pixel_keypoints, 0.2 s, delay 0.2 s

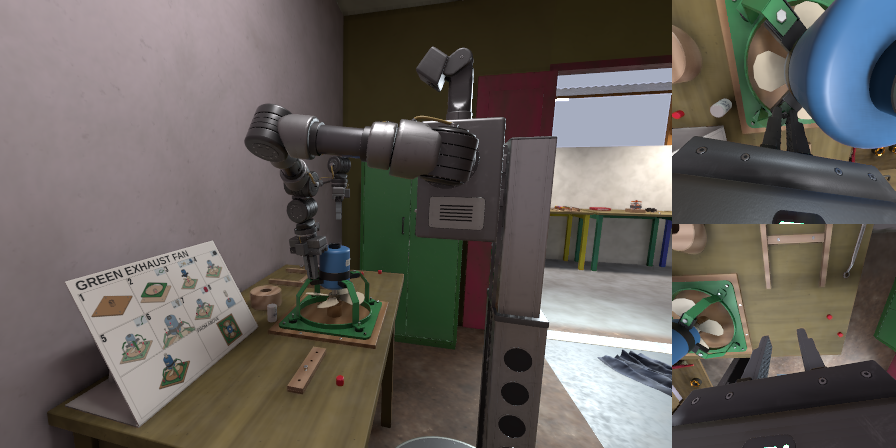R 12 -33 1335, -1 99 14, 8 -14 99, 36. L -72 157 1005, 13 97 22, 86 0 -51, 9. Base. Camera 459, 0 -99 -14

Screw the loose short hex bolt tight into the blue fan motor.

R502443500 L470519500479575502473574499 B500500500
